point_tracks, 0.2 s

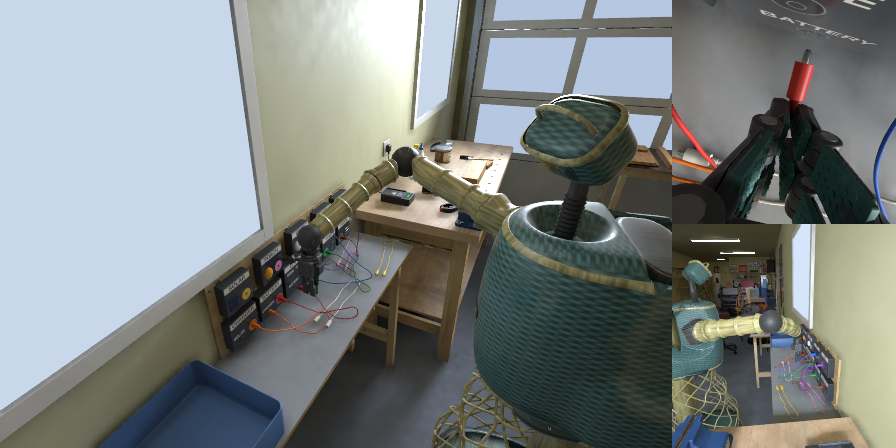R -95 247 1390, -1 87 49, 50 -42 76, 5. Base. Camera 942, -2 -88 -48
0: (309.1, 262.4, 1.331)
1: (307.9, 290.3, 1.381)
2: (311.5, 286.6, 1.400)
base: (0.000, 0.000, 0.000)

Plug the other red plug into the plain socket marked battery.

0: (308.0, 262.7, 1.332)
1: (307.1, 290.2, 1.384)
2: (310.1, 287.3, 1.399)
